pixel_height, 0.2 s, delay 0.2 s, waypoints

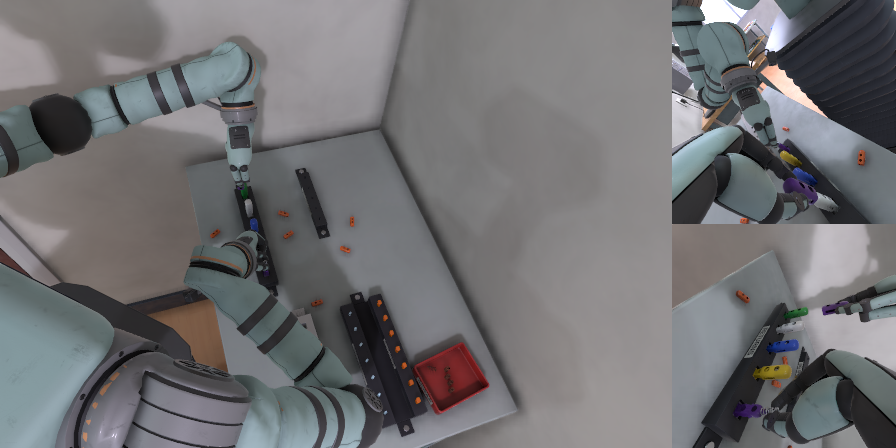R -67 798 404, 43 90 4, -8 0 100, 0, tips 12 31 105, 13 48 105, 6 36 61. L -121 734 549, 0 100 0, -20 0 98, 5, tips 13 -26 105, 14 -50 106, 6 -38 53. Base. Camera 865, 7 85 53, 100 -9 0

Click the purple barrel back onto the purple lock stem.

R263260068500500501500i500499500m500500501 L240178129500499500495t501492498i500508497m500500500 B500500500
